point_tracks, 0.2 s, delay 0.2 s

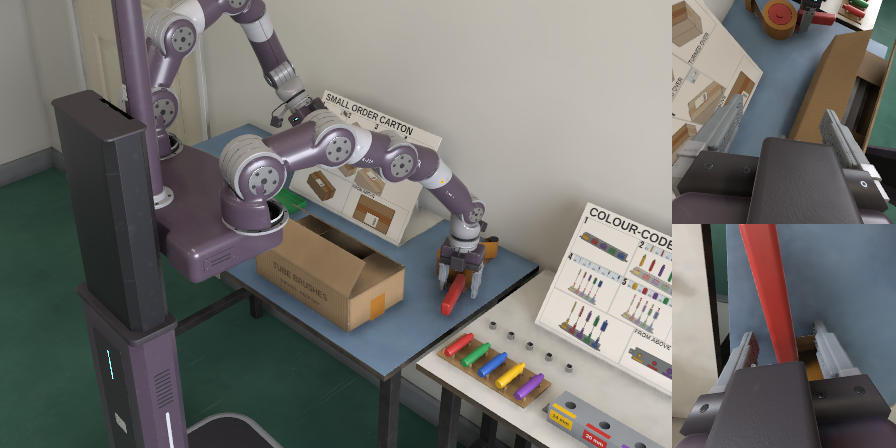R 294 152 2049, -1 85 53, -91 -22 34, 67. L -11 -186 2110, 57 81 12, -51 46 -73, 94. Base. Camera 2014, 0 -84 -54
0: (462.3, 244.7, 1.985)
1: (475.5, 291.0, 2.034)
2: (440.4, 282.0, 2.064)
10: (302.5, 107.0, 2.096)
11: (318.4, 156.8, 2.068)
12: (342.2, 138.4, 2.151)
base: (0.000, 0.000, 0.000)

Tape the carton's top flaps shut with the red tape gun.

0: (462.3, 244.8, 1.985)
1: (461.9, 287.7, 2.046)
2: (453.8, 285.6, 2.053)
10: (302.5, 107.0, 2.095)
11: (318.4, 156.8, 2.068)
12: (342.2, 138.4, 2.151)
